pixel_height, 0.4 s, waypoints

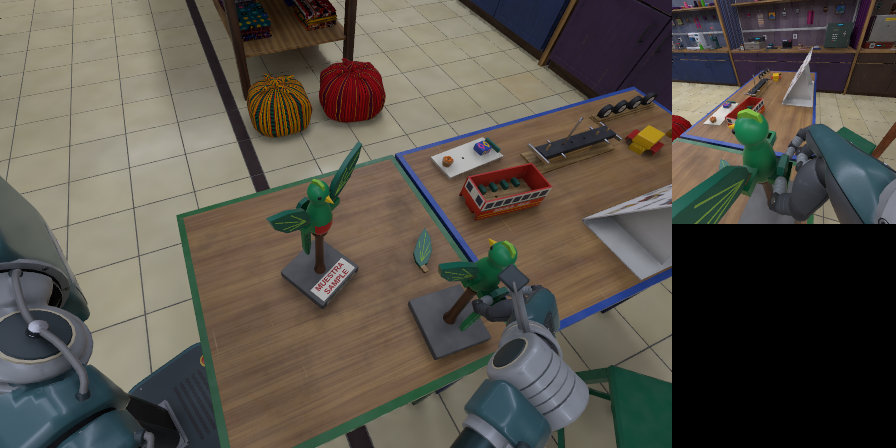R 277 532 238, -19 79 58, 95 -1 32, 16, tips 17 25 107, 17 67 108, 6 44 63, -10 43 56, -22 42 51. Base. Camera 748, 2 81 58, 100 -3 0

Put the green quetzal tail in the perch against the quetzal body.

R494294216500500500503t500498500i500503500m500500500r500500500l500500501 B500500500
